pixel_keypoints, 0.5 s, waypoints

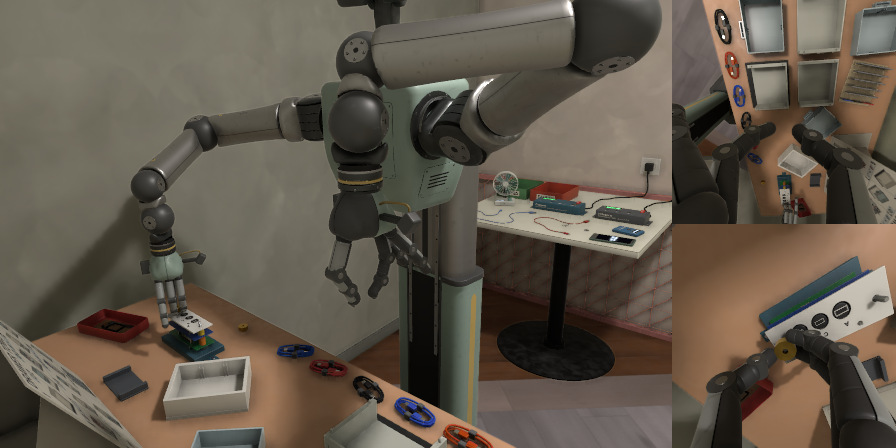R -410 207 1231, 6 95 32, 34 28 -90, 17, tips 0 -16 144, 23 11 145, 0 19 147, -23 79 145. L 39 93 686, 5 95 29, -79 21 -57, 18, tips 0 18 145, 23 -103 129, 0 -17 147, -23 -103 129. Base. Camera 645, -5 -95 -30

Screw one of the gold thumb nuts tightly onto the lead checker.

R332554505345617498335621513t500507497i500498499m500490497r500499500 L524475500515604498538590502t500500500i500500500m500499500r500500500 B500500500
